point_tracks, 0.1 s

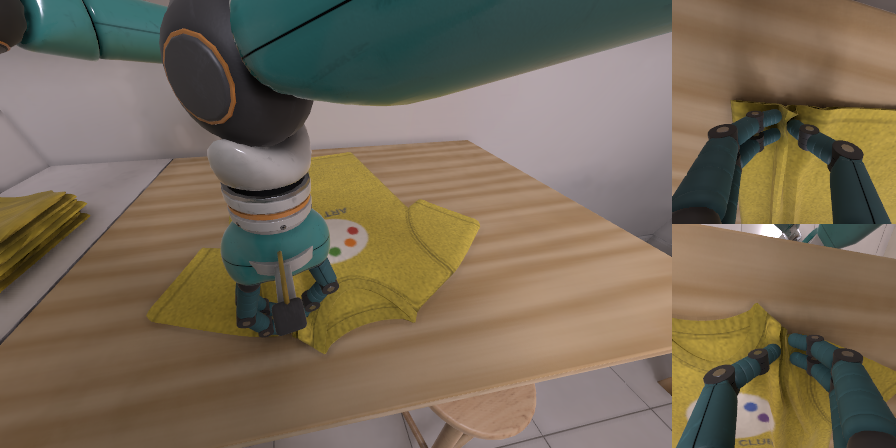R -52 104 264, -3 78 63, -94 19 -28, 8, tips 0 -12 144, 12 13 146, -12 14 145. L -200 -150 567, -2 77 64, 94 -20 27, 6, tips 0 12 144, 12 -11 146, -12 -11 146. Base. Head 35 40. Camera 266, 0 -77 -64
0: (276.7, 235.7, 0.189)
1: (302.3, 307.8, 0.268)
2: (278.4, 315.1, 0.260)
3: (0.000, -0.012, 0.144)
4: (0.012, 0.013, 0.146)
5: (-0.012, 0.014, 0.145)
10: (245.0, 112.5, 0.491)
11: (261.4, 163.2, 0.571)
12: (250.9, 164.5, 0.564)
13: (0.000, 0.012, 0.144)
14: (0.012, -0.011, 0.146)
15: (-0.012, -0.011, 0.146)
base: (0.000, 0.000, 0.000)
head: (0.613, 0.696)

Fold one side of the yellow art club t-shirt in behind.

0: (277.3, 236.8, 0.190)
1: (299.3, 309.4, 0.268)
2: (282.5, 314.5, 0.262)
3: (0.000, 0.003, 0.137)
4: (0.012, 0.000, 0.140)
5: (-0.012, 0.001, 0.140)
10: (245.2, 113.5, 0.492)
11: (260.4, 164.1, 0.571)
12: (252.3, 165.1, 0.566)
13: (0.000, 0.005, 0.142)
14: (0.012, -0.006, 0.144)
15: (-0.012, -0.006, 0.144)
